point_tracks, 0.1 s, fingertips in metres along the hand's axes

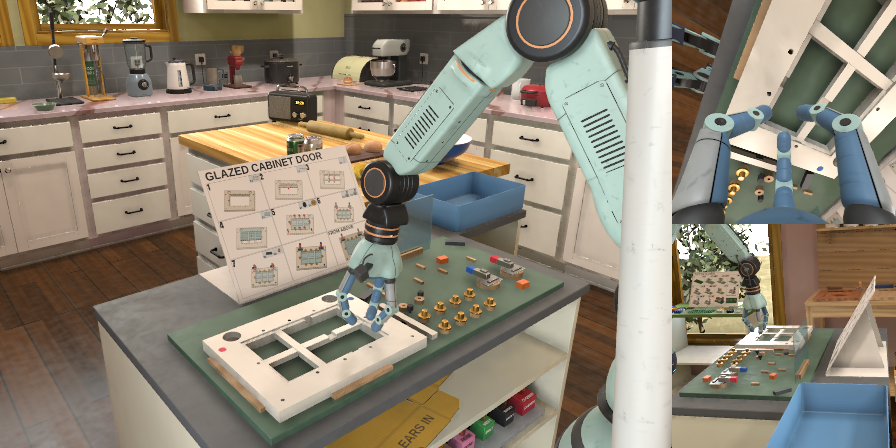R 55 168 997, -14 95 28, -63 -30 72, 33, tips 0 -24 147, 22 13 147, -21 12 147. Base. Camera 586, 0 -94 -35
0: (376.5, 254.2, 0.963)
1: (376.0, 323.1, 0.977)
2: (356.2, 310.6, 1.016)
3 thumb: (0.000, -0.024, 0.147)
4 index: (0.022, 0.013, 0.147)
5 middle: (-0.021, 0.012, 0.147)
base: (0.000, 0.000, 0.000)

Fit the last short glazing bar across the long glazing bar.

0: (382.8, 252.4, 0.971)
1: (383.8, 320.4, 0.987)
2: (360.6, 309.2, 1.019)
